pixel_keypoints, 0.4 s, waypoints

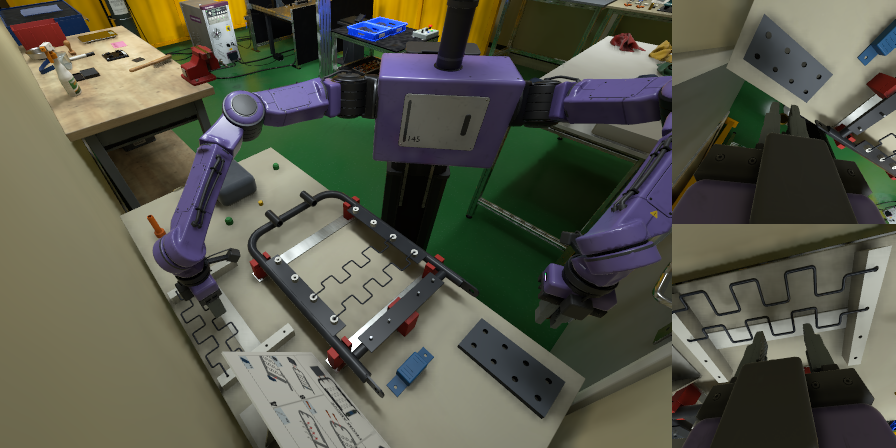R -301 193 770, 3 68 73, -66 -54 53, 53. L 407 178 603, 2 69 72, -92 -28 29, 15. Base. Camera 750, -2 -69 -73

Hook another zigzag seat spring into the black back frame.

R366586532388641529375612527 L743585500703634497715640504 B500500500
